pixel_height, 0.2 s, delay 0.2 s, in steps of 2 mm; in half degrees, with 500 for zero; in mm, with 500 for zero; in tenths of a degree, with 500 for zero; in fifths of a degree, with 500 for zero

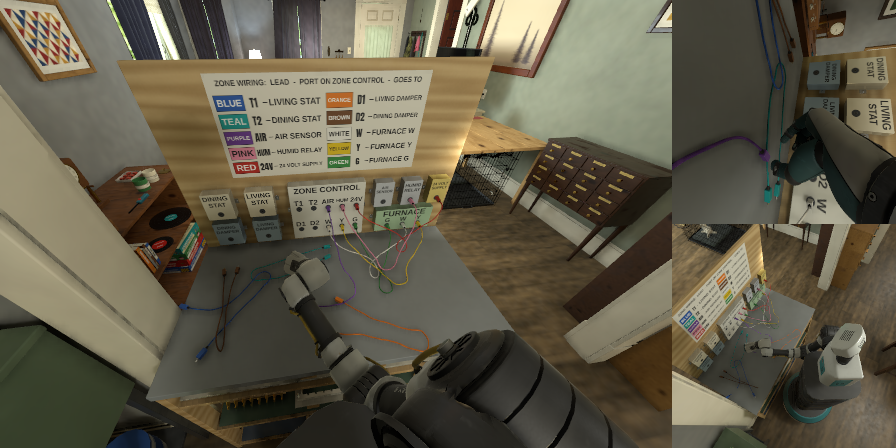R -121 655 546, 22 73 64, -95 0 33, 18, tips 15 24 124, 15 70 126, 6 43 74, -10 40 66, -22 39 60. Base. Head -38 39. Camera 1554, 0 63 77, 100 0 0

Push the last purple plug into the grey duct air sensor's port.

R304266442501500499501t500500500i500500500m500500499r500500500l500500499 B500500500 E500500
